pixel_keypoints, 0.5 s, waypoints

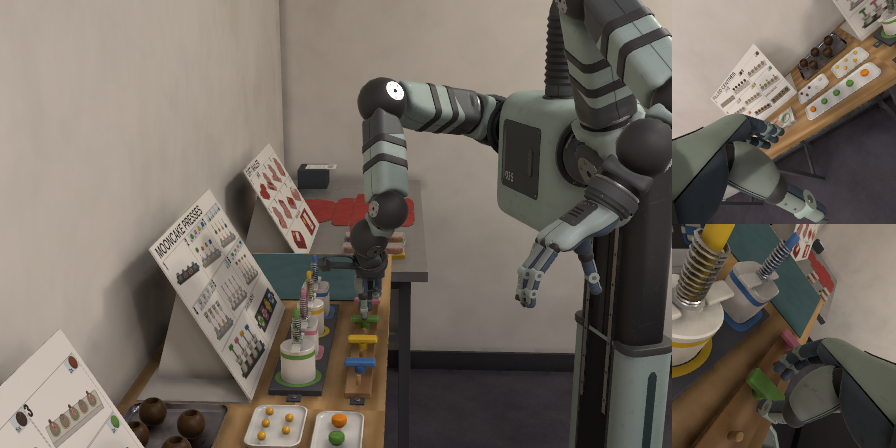R 57 168 1606, 1 96 27, 9 -27 96, 33, tips 13 16 105, 20 62 105, 6 62 105, -8 34 56. L 277 83 1012, 2 96 27, 97 -8 23, 81, tips 13 10 103, 18 -89 104, 3 -89 105, -11 -90 102. Base. Camera 625, -2 -96 -26

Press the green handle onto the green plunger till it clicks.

R528548502527642500528627504t500500500i500499500m500499500r500500500 L727458500757593500684604500 B500500500
